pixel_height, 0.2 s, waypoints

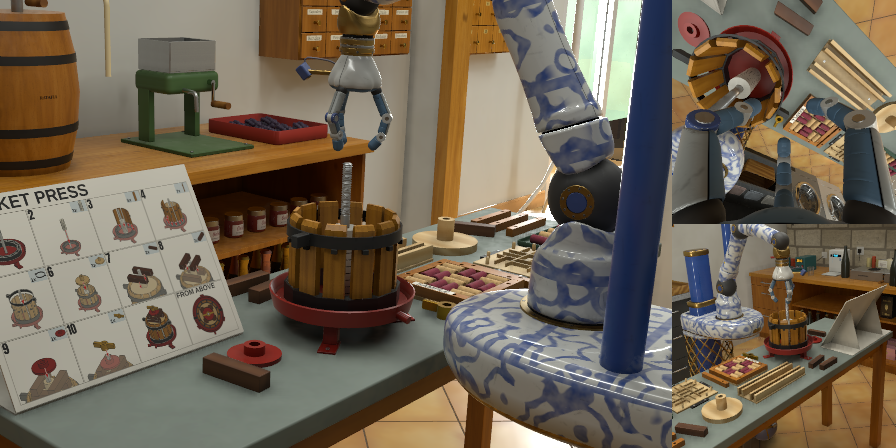R 37 265 1594, -2 100 0, 59 1 81, 59, tips 0 -38 146, 33 19 147, -32 19 147. Base. Camera 572, 1 25 97, 100 -4 0

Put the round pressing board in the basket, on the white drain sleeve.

R378177228501491499501t500500500i501501499m500500499 B500500500
